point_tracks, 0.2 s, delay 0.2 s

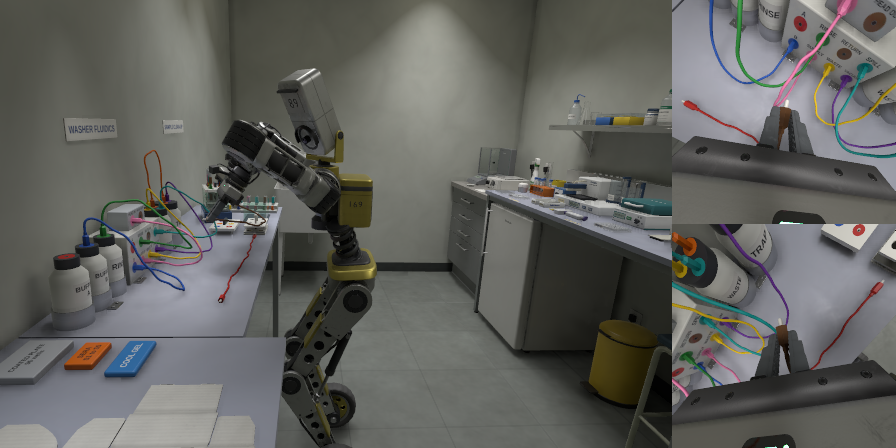R -413 -91 1502, -46 80 38, 60 -3 80, 14. L -393 -20 1289, -58 82 0, -38 -27 88, 14. Base. Camera 489, 3 -97 -24
0: (234.4, 170.4, 1.456)
1: (218.5, 198.1, 1.489)
2: (226.1, 198.3, 1.515)
10: (232.3, 185.4, 1.289)
11: (209.6, 215.1, 1.304)
12: (210.8, 217.9, 1.274)
base: (0.000, 0.000, 0.000)

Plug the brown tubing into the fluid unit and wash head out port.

0: (224.9, 173.5, 1.422)
1: (205.3, 201.4, 1.433)
2: (208.9, 201.9, 1.452)
10: (222.0, 179.2, 1.264)
11: (199.7, 209.7, 1.279)
12: (199.5, 211.3, 1.261)
